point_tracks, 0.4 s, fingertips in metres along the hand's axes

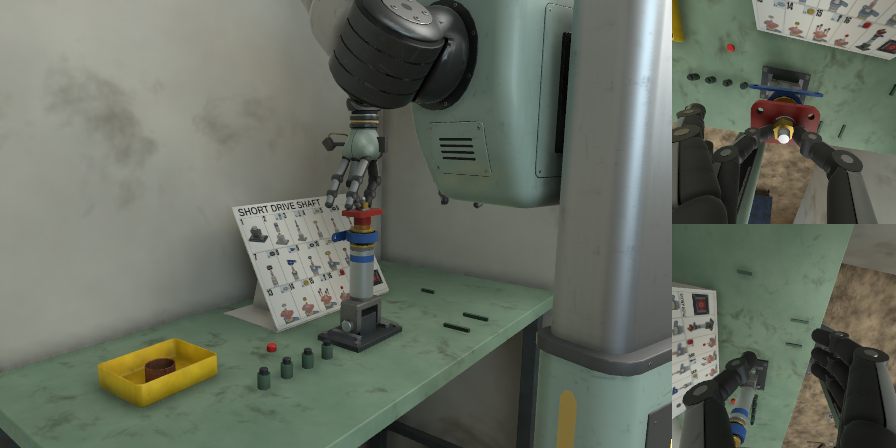R 302 -60 1271, -1 99 16, 90 8 -42, 63, tips 0 -41 144, 23 40 146, 0 40 146, -23 39 147. L 56 -49 1101, -1 99 16, 57 -13 82, 16, tips 0 18 144, 23 -90 139, 0 -16 146, -23 -90 139. Base. Camera 423, 0 -99 -16
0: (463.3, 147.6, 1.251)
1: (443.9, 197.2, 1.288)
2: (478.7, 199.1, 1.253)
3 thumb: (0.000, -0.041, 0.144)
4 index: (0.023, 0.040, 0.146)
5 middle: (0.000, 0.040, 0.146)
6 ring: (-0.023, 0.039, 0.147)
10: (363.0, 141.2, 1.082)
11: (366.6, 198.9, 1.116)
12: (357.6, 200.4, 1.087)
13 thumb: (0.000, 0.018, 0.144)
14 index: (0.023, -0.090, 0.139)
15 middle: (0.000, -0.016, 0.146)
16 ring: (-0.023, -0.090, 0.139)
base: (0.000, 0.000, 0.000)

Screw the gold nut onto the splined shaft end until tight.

0: (463.2, 147.6, 1.251)
1: (443.7, 197.2, 1.288)
2: (478.7, 199.1, 1.253)
3 thumb: (0.000, -0.042, 0.145)
6 ring: (-0.023, 0.040, 0.147)
10: (362.4, 140.9, 1.082)
11: (365.9, 199.1, 1.106)
12: (357.9, 199.7, 1.096)
13 thumb: (0.000, -0.011, 0.129)
14 index: (0.023, -0.079, 0.145)
15 middle: (0.000, 0.027, 0.118)
16 ring: (-0.023, -0.084, 0.143)
